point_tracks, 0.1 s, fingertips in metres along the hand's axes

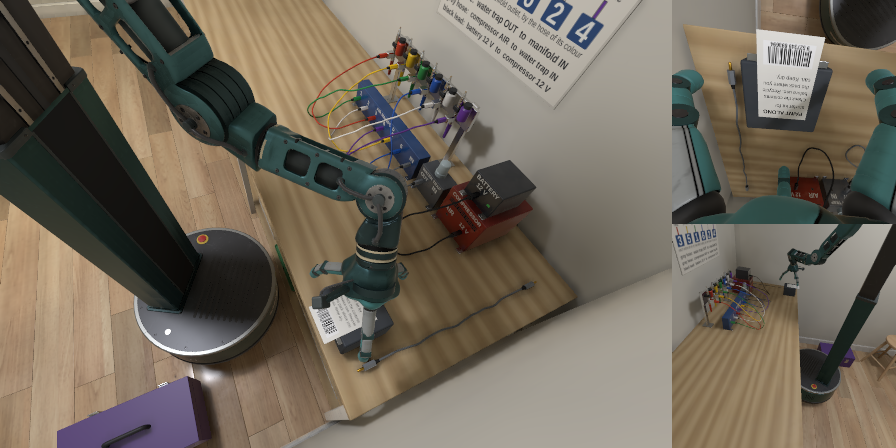R 45 143 576, -8 53 84, -1 -84 54, 148, tips 0 -98 144, 86 49 143, -86 50 143. Base. Camera 1432, 9 -54 -84
0: (370.6, 273.6, 0.475)
1: (361.5, 346.2, 0.531)
2: (356.7, 258.4, 0.621)
3 thumb: (0.000, -0.098, 0.144)
4 index: (0.086, 0.049, 0.143)
5 middle: (-0.086, 0.050, 0.143)
base: (0.000, 0.000, 0.000)

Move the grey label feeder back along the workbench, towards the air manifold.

0: (368.6, 278.8, 0.493)
1: (360.0, 348.4, 0.549)
2: (355.6, 262.8, 0.639)
3 thumb: (0.000, -0.091, 0.149)
4 index: (0.080, 0.046, 0.147)
5 middle: (-0.081, 0.047, 0.147)
